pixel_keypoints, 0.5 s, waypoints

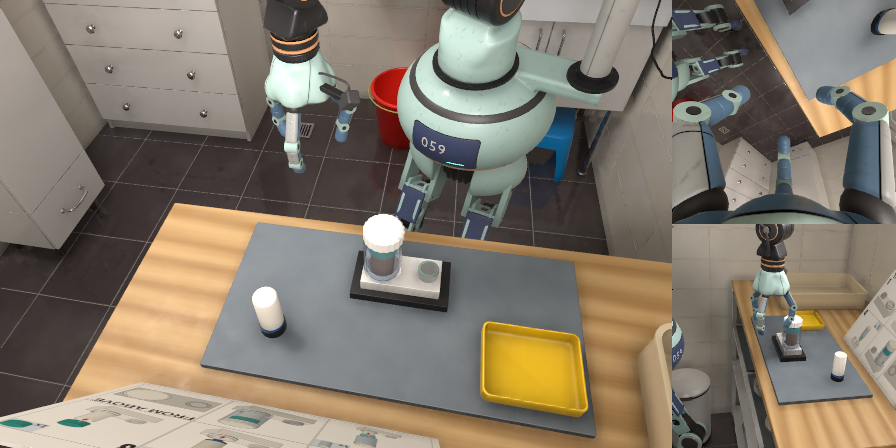R -42 -124 730, 5 64 77, -95 26 -15, 83, tips 0 -51 147, 42 24 147, -42 24 147. Base. Camera 670, -5 -65 -76

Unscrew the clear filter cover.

R509332413538464377489413470t500503500i499500500m501500500
